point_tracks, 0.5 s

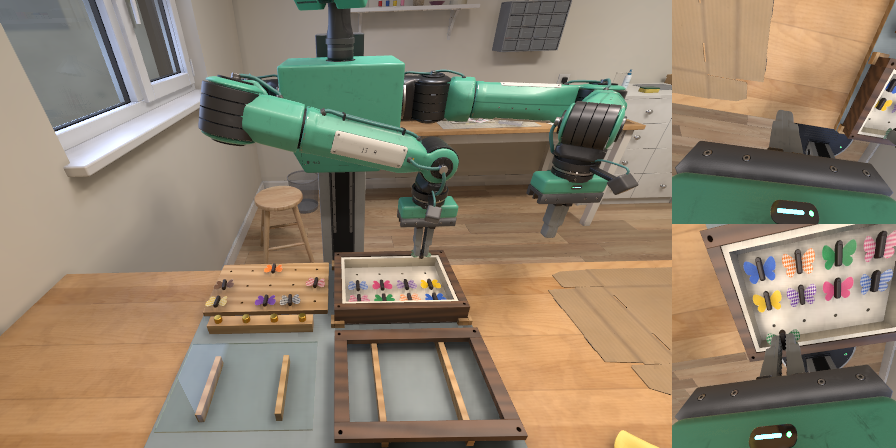R 189 56 707, 3 84 54, -100 2 1, 7. L 428 13 640, 3 85 53, -100 3 1, 0. Base. Camera 528, -3 -85 -53
0: (427.1, 200.4, 0.642)
1: (426.1, 248.0, 0.707)
2: (414.0, 248.2, 0.707)
10: (569.7, 173.9, 0.577)
11: (543.1, 229.6, 0.640)
12: (553.1, 229.3, 0.640)
base: (0.000, 0.000, 0.000)

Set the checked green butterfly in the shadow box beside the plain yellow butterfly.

0: (435.7, 200.4, 0.641)
1: (433.8, 248.2, 0.705)
2: (422.7, 248.5, 0.706)
10: (569.4, 173.9, 0.577)
11: (542.8, 229.6, 0.640)
12: (552.9, 229.3, 0.640)
